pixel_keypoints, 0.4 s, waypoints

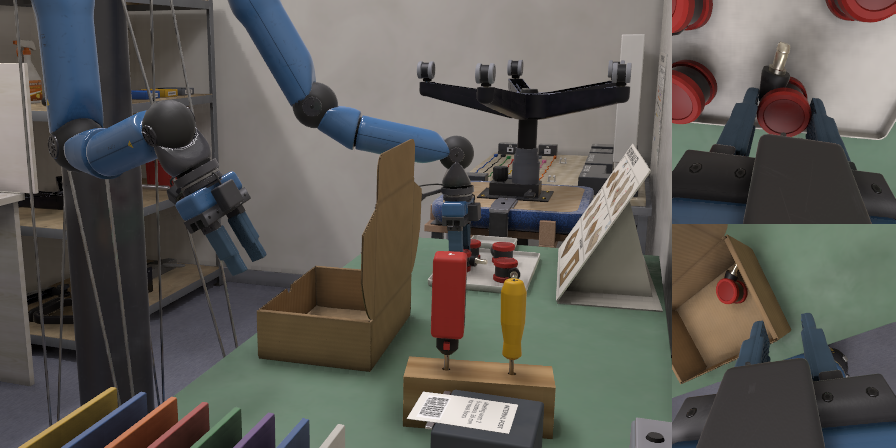R -133 52 1185, 48 86 14, -56 43 -71, 35. L 272 67 1753, 7 98 19, -40 20 -90, 50. Base. Camera 486, 0 -98 -22

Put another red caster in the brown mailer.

R369445500 L620452497618538499625529494 B500500500
